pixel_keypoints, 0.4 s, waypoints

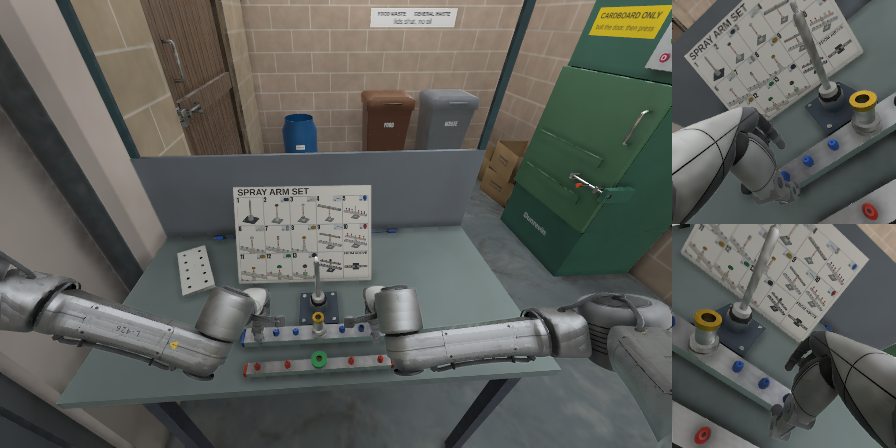R 88 251 701, 0 80 60, -5 -60 80, 36, tips 13 15 126, 16 87 127, 7 47 80, -11 43 71. L -178 250 683, 0 80 60, 6 59 -80, 36, tips 13 -15 134, 16 -86 135, 7 -47 80, -11 -44 71. Base. Head -4 37. Camera 674, 0 -80 -60

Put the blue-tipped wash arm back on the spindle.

R536617540534675534530644540t500500500m500500500r500500500 L424619543430675545433650534t500500500i500500500m500500500r500500500 B500500500
